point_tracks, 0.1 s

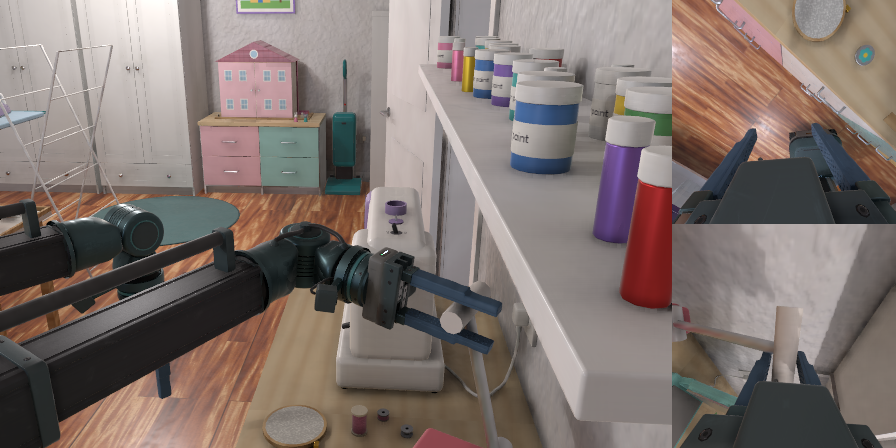R 158 108 635, 83 29 -47, 9 -91 -39, 35. L -283 232 915, 0 94 34, 64 26 -72, 80. Camera 672, 0 -94 -34
0: (385.0, 286.0, 0.692)
1: (478.7, 345.9, 0.646)
2: (488.7, 301.7, 0.624)
10: (141.6, 304.4, 0.875)
11: (164.7, 389.4, 0.879)
12: (137.1, 360.8, 0.951)

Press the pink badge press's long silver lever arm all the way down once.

0: (384.9, 286.3, 0.692)
1: (479.6, 341.5, 0.644)
2: (487.4, 306.4, 0.627)
10: (141.4, 304.5, 0.875)
11: (164.6, 389.5, 0.879)
12: (137.1, 360.8, 0.951)
